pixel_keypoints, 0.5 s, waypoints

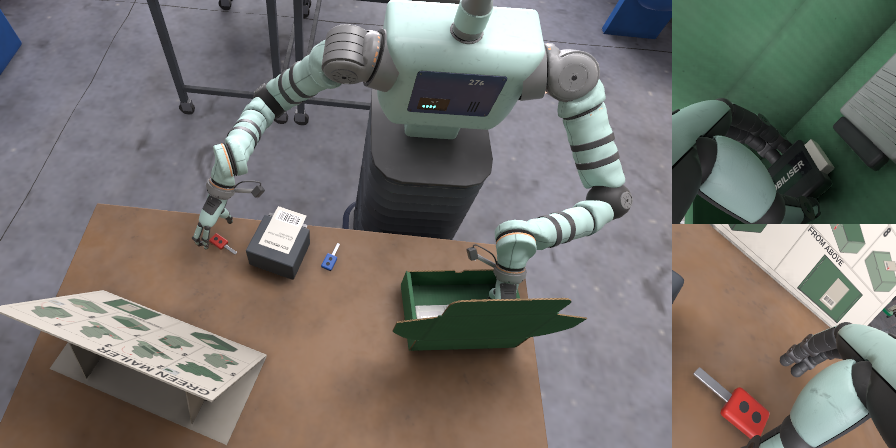R -289 21 1105, -5 51 86, -60 67 -44, 74, tips 12 -4 105, 18 82 106, 3 82 105. L 358 209 1048, -4 51 86, -4 -86 51, 37, tips 12 -15 104, 17 -64 105, 4 -65 105. Base. Camera 1023, 4 -51 -86

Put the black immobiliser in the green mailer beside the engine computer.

R372471500396491501366533499t500499500 L669609518648625512653650519t502483497i500511498m500507498 B500500500
